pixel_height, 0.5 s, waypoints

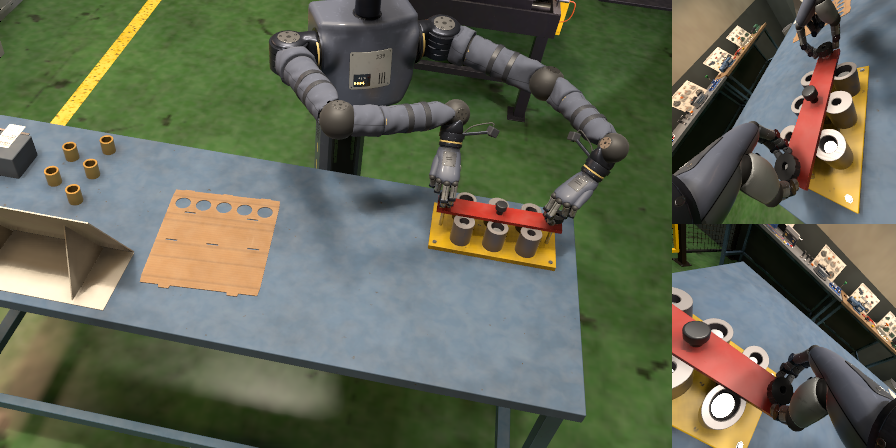R 359 1250 1313, 1 100 0, -17 0 -99, 34, tips 12 20 125, 24 69 125, 6 69 126, -10 43 56, -22 42 51. L 643 1249 1259, 0 100 -1, 83 1 56, 34, tips 14 -21 125, 25 -69 126, 6 -70 126, -10 -42 56, -22 -42 51. Base. Camera 1371, 4 72 69, 100 -5 0

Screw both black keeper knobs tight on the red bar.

R447196122500456501520t502491500i500510500m501512500r500498504l500498505 L557215122500456500519t501507500i500489500m500490500r500501504l501502505 B500500500
